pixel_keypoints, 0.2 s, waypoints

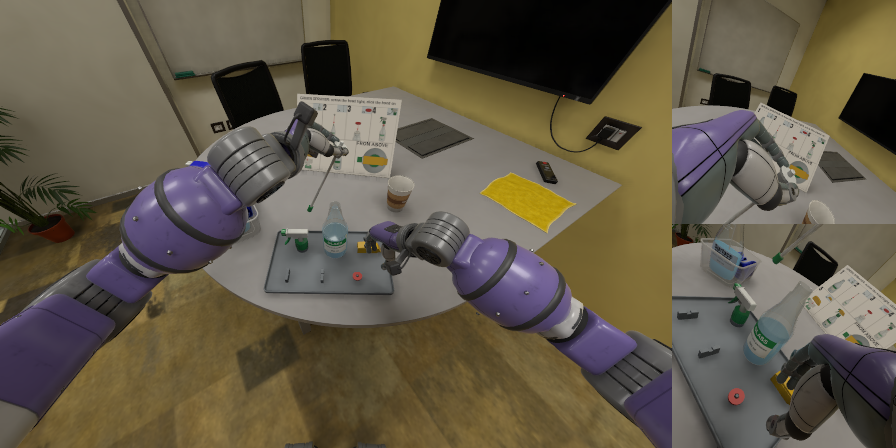R 107 83 570, -1 64 76, -44 -69 57, 41, tips 15 19 124, 23 75 125, 6 75 125, -10 40 66. L 4 -154 438, 73 0 68, 45 76 -48, 11, tips 15 -29 124, 15 -64 125, 6 -45 63, -10 -42 56. Base. Head 0 48. Camera 590, 0 -67 -74

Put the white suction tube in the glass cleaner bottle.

R531513539532572525520542534t500500500i501500500m500500500r500500500 L442359499502374486497367475t501485495i502515495m500500500r500501500 B500500500
